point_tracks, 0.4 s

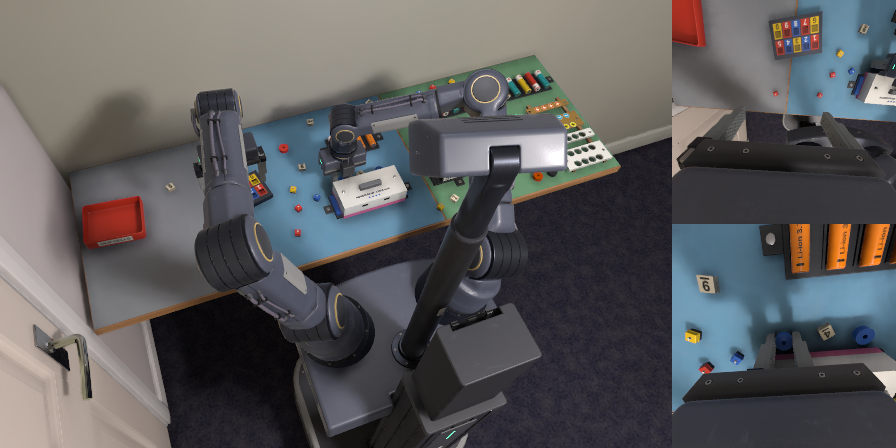R 13 -114 1454, -3 51 86, 94 -29 20, 23. L -214 -87 1169, -4 51 86, 94 -28 21, 110. Base. Camera 1202, 4 -51 -86
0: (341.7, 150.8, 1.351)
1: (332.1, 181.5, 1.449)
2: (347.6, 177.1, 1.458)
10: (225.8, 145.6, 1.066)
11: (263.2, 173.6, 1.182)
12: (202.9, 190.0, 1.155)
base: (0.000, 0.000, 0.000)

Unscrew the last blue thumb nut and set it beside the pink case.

0: (341.8, 151.0, 1.351)
1: (329.4, 182.5, 1.448)
2: (350.2, 176.5, 1.460)
10: (225.9, 145.6, 1.066)
11: (263.2, 173.6, 1.182)
12: (202.9, 189.9, 1.155)
